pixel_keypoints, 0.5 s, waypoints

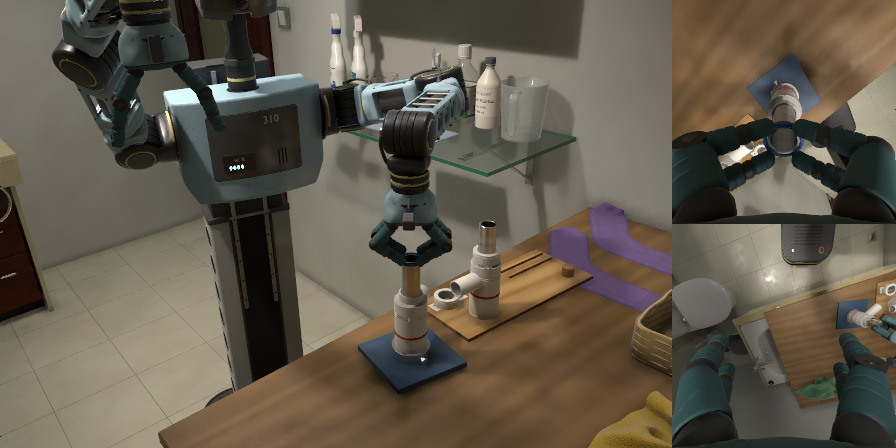R -227 -132 796, 6 90 43, 93 -20 30, 112, tips 19 -66 131, 19 66 131, -19 66 131, -19 -66 131. L 123 65 966, 6 91 42, -99 0 16, 15, tips 19 15 109, 19 -16 110, -19 -16 110, -19 15 109. Base. Camera 680, -6 -90 -43

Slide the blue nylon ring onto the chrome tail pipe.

R315215500 L573471508567571506579571509t500497498i500503499m500505497r500496498
